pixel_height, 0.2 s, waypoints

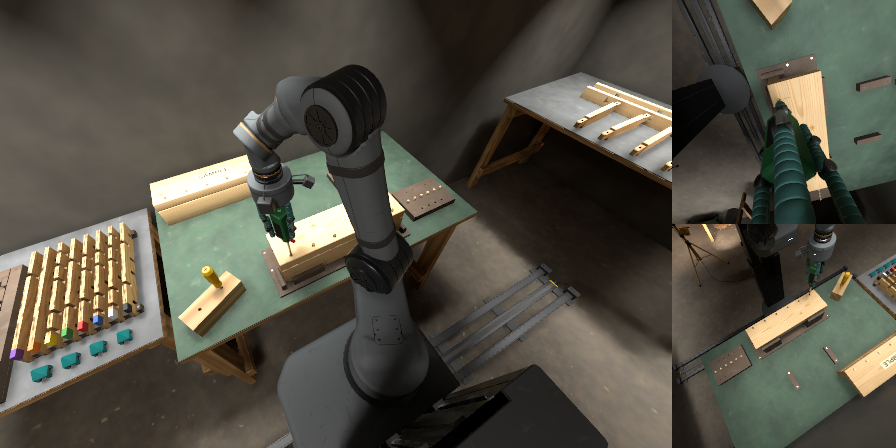R -150 590 455, 0 100 0, -84 0 55, 49. Base. Camera 866, 0 78 62, 100 0 0

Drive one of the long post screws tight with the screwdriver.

R282230266499500500491
